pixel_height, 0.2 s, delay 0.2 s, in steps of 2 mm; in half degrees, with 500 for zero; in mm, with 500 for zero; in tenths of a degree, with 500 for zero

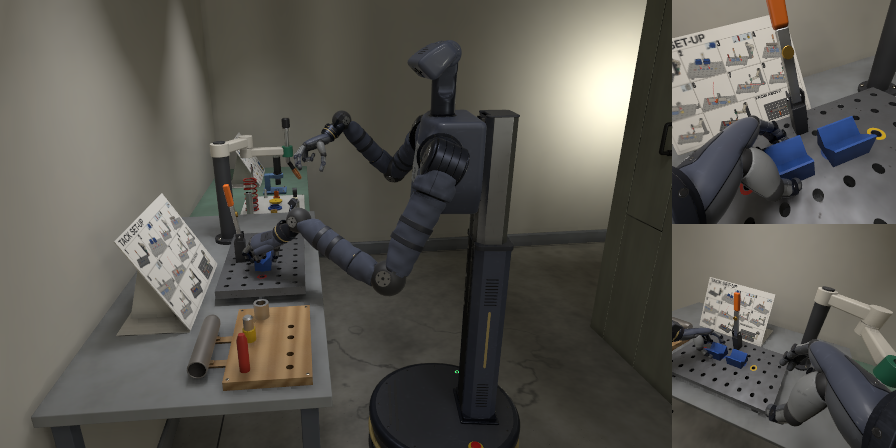R -103 409 1740, -9 87 -48, -99 -14 -8, 62, tips 15 8 124, 24 85 125, 6 85 125, -10 40 66, -21 39 60. L -249 621 1410, -13 89 43, 99 11 7, 52, tips 15 -11 125, 24 -79 125, 7 -78 126, -10 -43 56, -22 -42 51. Base. Camera 1495, -1 34 94, 100 3 0

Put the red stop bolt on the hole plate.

R310166543500500500501t500499500i500500500m500500500r500500501l500500499 L261254444500500500512t500504500i499493500m500491500r500502506l501502506 B500500500
